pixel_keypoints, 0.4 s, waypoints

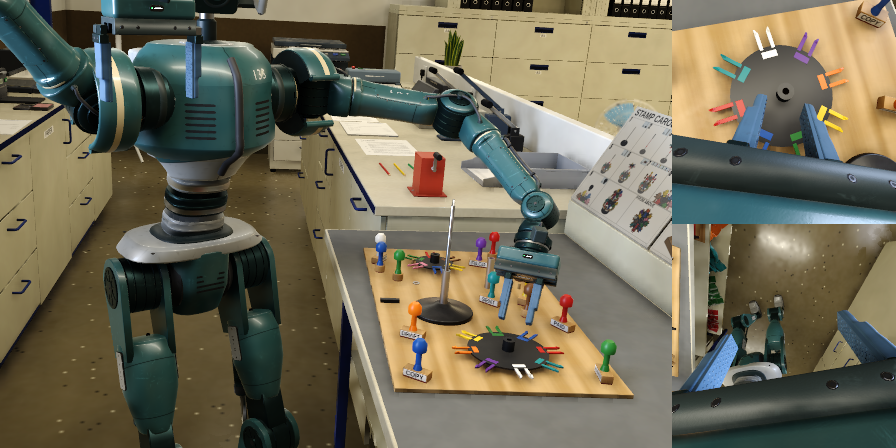R -247 -178 995, -5 95 30, -80 14 -58, 110. L 327 166 1354, -29 91 -29, -91 -17 38, 38. Base. Camera 621, 5 -95 -30

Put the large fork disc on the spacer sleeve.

R313160500 L686578490655665490688676490 B500500500
